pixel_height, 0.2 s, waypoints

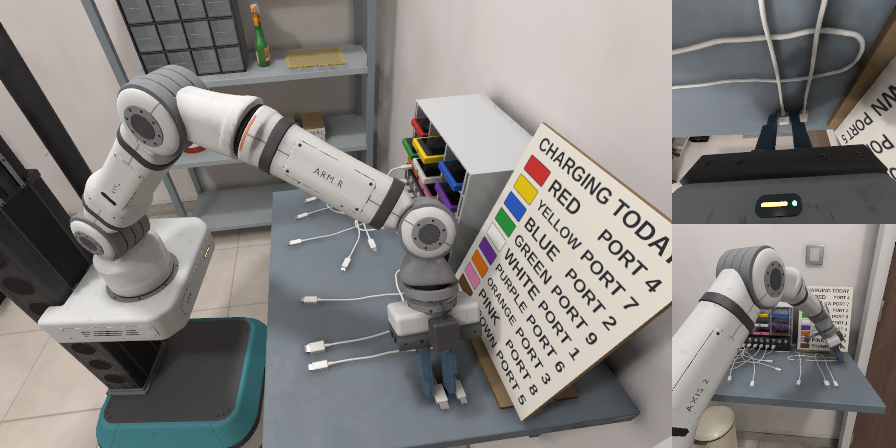R 117 490 214, 9 86 -50, 99 0 17, 20. Camera 508, -3 66 75, 100 5 0

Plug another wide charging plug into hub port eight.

R437384014500500500480
